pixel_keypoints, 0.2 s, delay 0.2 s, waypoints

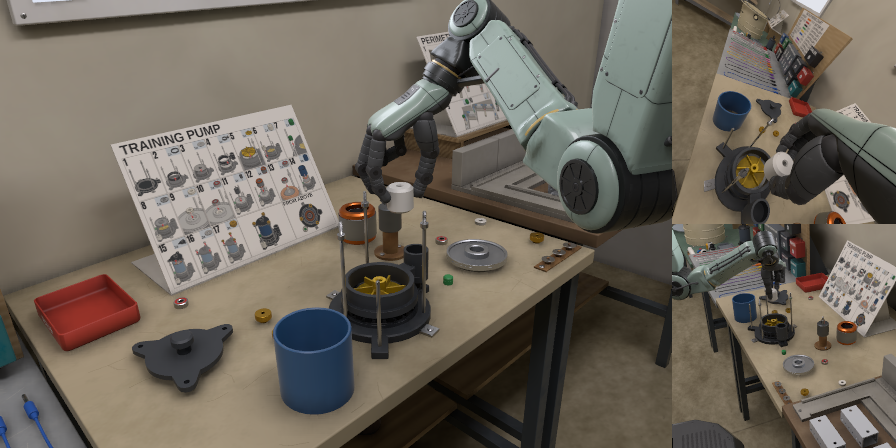R 102 -55 854, 6 92 39, -99 10 -10, 34, tips 19 30 149, 30 84 150, 8 84 150, -14 52 68. Base. Camera 516, -6 -91 -40

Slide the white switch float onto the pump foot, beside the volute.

R542365403556485409531492401t501512498i499493499m500494499r500500500 B499500500
